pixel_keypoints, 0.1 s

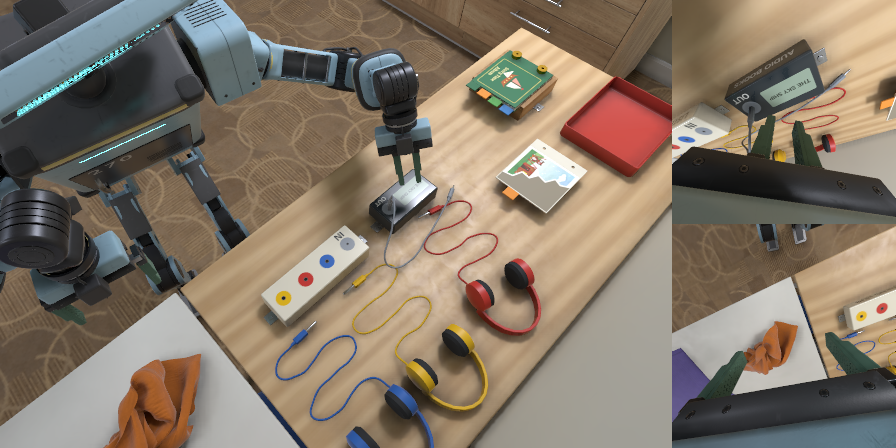R -337 110 687, 3 50 86, 84 -48 25, 110. L 161 -101 974, 23 81 55, 97 -16 -17, 25. Base. Camera 902, -3 -50 -86

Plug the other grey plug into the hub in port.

R241555500 L576358480592425498572428501 B500500500
